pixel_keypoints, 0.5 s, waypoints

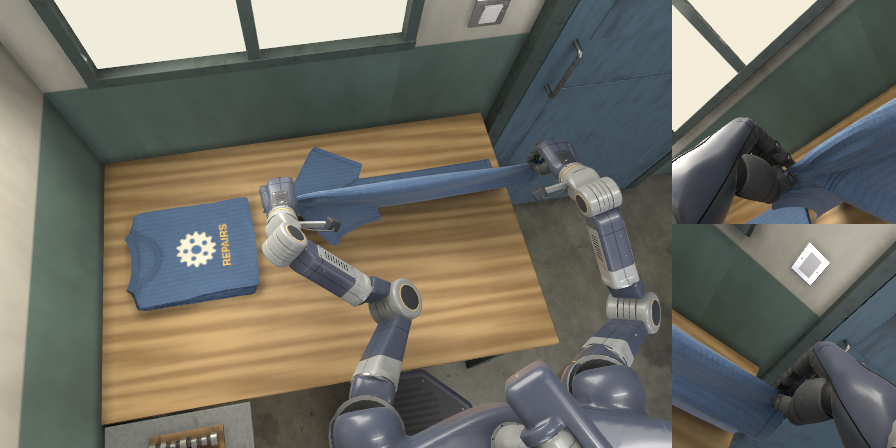R 487 -153 1203, -6 6 100, -15 -99 5, 0, tips 16 38 125, 22 51 126, 5 50 126, -12 47 122, -27 49 109. L -115 -61 1152, -7 6 100, 15 99 -5, 0, tips 15 -36 125, 22 -51 126, 1 -50 126, -12 -47 122, -28 -49 110. Base. Camera 1314, 2 -39 -92

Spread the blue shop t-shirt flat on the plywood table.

R720392500t505538480i497477489m500489494r500500500l500500500 L449449500t505460479i497524488m503512494r500500500l500499500 B500500500
